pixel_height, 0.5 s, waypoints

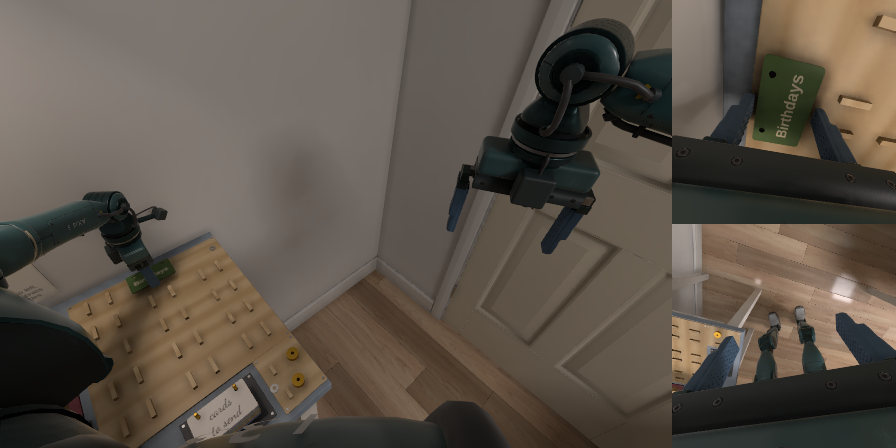R 219 293 299, 0 100 0, 94 0 -34, 110. L -457 606 476, 0 100 0, 65 0 -76, 65. Base. Head 20 43. Camera 628, 0 68 73, 100 0 0

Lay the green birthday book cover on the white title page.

R498230336 L148272021500500500485 B500500500 E499500
